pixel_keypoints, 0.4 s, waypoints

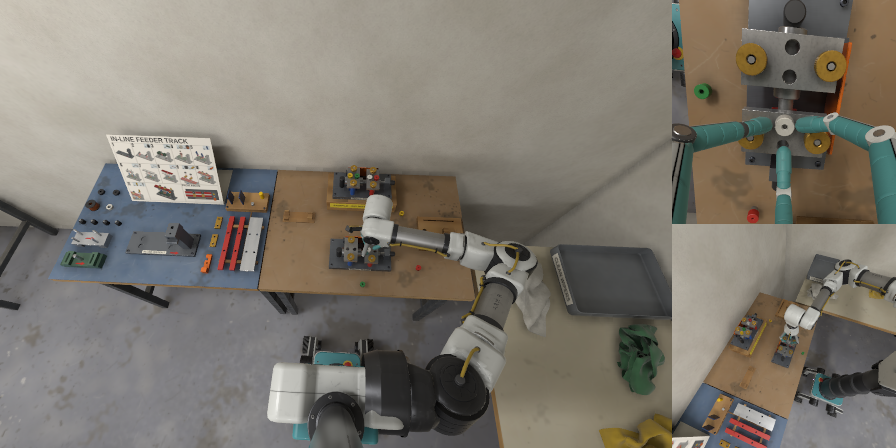R 126 91 1139, 1 45 89, 47 -79 39, 26, tips 0 -20 199, 17 10 199, -17 9 199. Base. Camera 1167, 0 -45 -89

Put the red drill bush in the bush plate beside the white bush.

R559520485550550484557531488t500500500i499499500m500500500 B500500500
